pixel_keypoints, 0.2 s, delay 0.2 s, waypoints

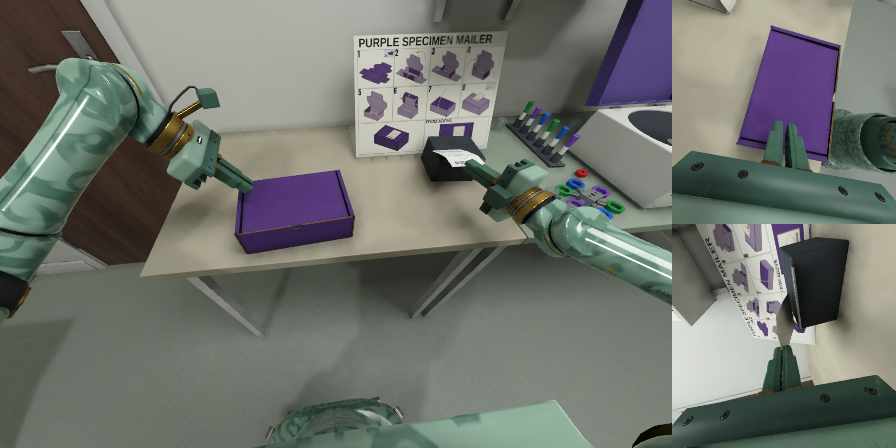R 296 -126 491, -42 -68 61, 1 66 75, 0. L -180 -78 444, 54 42 73, 21 77 -60, 6. Base. Head -7 52. Camera 421, 0 -62 -79

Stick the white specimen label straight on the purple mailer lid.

R629471425577415418575424410 L361362505412442513412427520 B500500500
